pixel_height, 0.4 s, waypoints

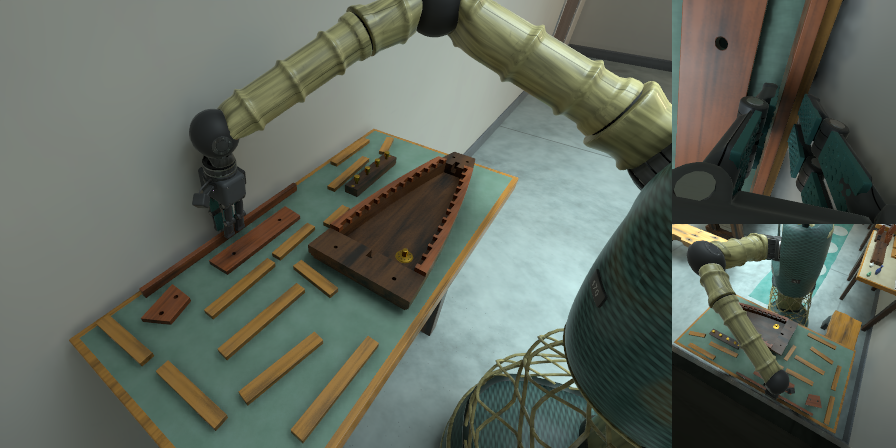R -242 550 616, -10 99 6, -79 -11 61, 22. Base. Camera 587, 0 67 74, 100 0 0

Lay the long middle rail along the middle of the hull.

R229226027500500500500 B500500500
